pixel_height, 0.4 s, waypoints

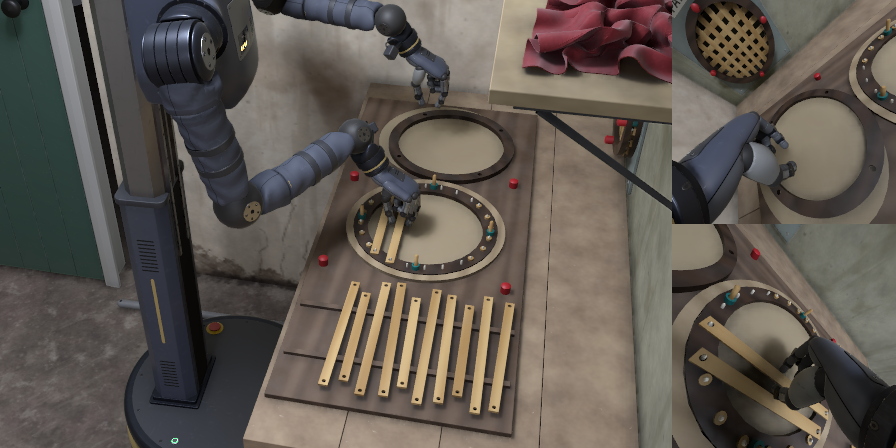R 132 1254 1546, -3 99 -14, 98 0 -20, 10, tips 16 29 125, 16 65 126, 7 44 65, -10 42 58, -21 40 54. L 217 1160 1876, 0 100 0, -98 0 21, 12, tips 15 -28 124, 15 -66 126, 6 -44 74, -10 -40 66, -21 -39 60. Base. Camera 1285, 0 63 77, 100 1 0

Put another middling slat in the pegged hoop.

R403214054500500500501t500499500i500500500m500499505r500500504l501499503 L429101125500500500501t500500500i500500500m500500500r500500499l501500499 B500500500
